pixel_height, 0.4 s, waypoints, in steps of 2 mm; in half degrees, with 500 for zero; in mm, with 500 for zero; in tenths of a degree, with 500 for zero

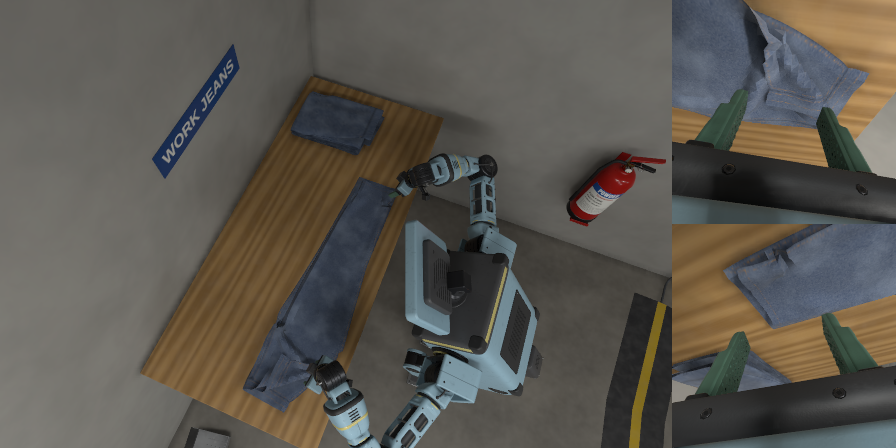R 255 1585 922, -35 91 24, -55 1 -83, 70. L -72 1593 198, -31 94 15, -49 -2 -87, 67. Base. Camera 2562, 0 90 43, 100 0 0

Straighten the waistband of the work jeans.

R396187489500500500500 L303369478487526485497
